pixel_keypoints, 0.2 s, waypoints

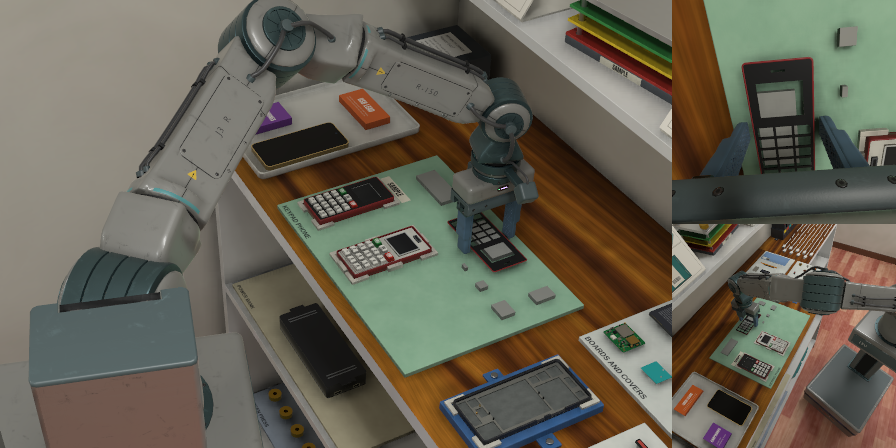R 223 18 1659, 0 77 64, -89 29 -35, 68. Base. Camera 1094, 0 -77 -64

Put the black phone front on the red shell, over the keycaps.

R656420500670505499627527501 B500500500
